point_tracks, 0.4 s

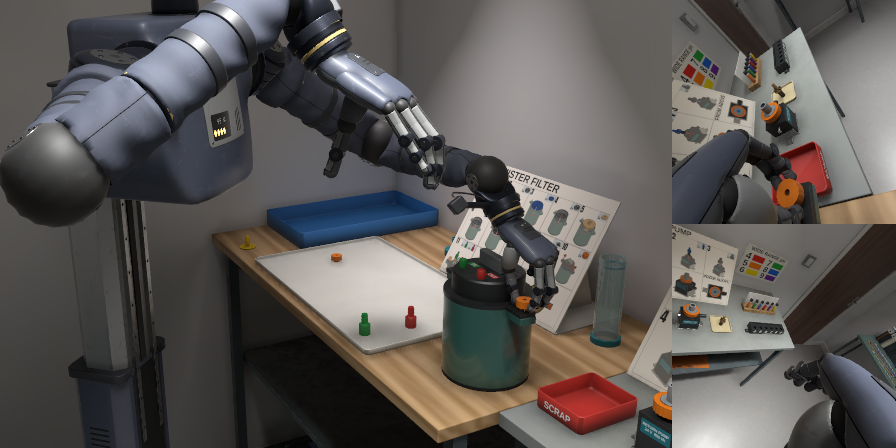R 51 -59 889, 1 95 31, 95 8 -30, 96, tips 15 -12 123, 21 106 124, 4 106 125, -13 107 122, -28 104 102. L 322 130 1353, 1 95 31, -67 -22 71, 20, tips 16 -28 124, 24 -64 125, 6 -62 124, -10 -41 58, -21 -41 52. Base. Camera 1578, -1 -95 -31
0: (381.4, 61.2, 0.853)
1: (331.4, 166.9, 0.906)
2: (432.0, 173.5, 0.872)
3: (0.015, -0.012, 0.123)
4: (0.021, 0.106, 0.124)
5: (0.004, 0.106, 0.125)
6: (-0.013, 0.107, 0.122)
7: (-0.028, 0.104, 0.102)
10: (529.1, 232.4, 1.316)
11: (514.9, 295.9, 1.367)
12: (534.7, 302.7, 1.339)
13: (0.016, -0.028, 0.124)
14: (0.024, -0.064, 0.125)
15: (0.006, -0.062, 0.124)
16: (-0.010, -0.041, 0.058)
17: (-0.021, -0.041, 0.052)
base: (0.000, 0.000, 0.000)

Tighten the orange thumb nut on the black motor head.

0: (381.1, 61.0, 0.852)
1: (331.1, 166.8, 0.906)
2: (431.8, 173.4, 0.872)
10: (528.8, 232.2, 1.317)
11: (522.6, 296.2, 1.366)
12: (526.6, 302.1, 1.342)
13: (0.016, -0.044, 0.120)
14: (0.023, -0.055, 0.123)
15: (0.006, -0.056, 0.122)
16: (-0.010, -0.044, 0.055)
17: (-0.021, -0.042, 0.051)
